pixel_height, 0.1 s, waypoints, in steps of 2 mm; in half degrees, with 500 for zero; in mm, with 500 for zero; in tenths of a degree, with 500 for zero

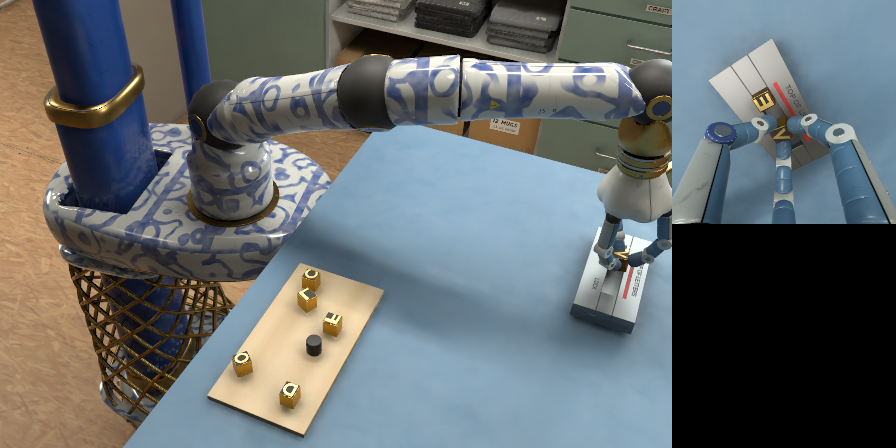R 390 689 715, 11 99 -4, 8 -4 -100, 15, tips 0 -17 146, 12 6 145, -15 8 146. Base. Camera 1604, 0 66 75, 100 0 0

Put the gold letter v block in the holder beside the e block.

R619260453500499501486t500509496i499498499m507490495 B500500500
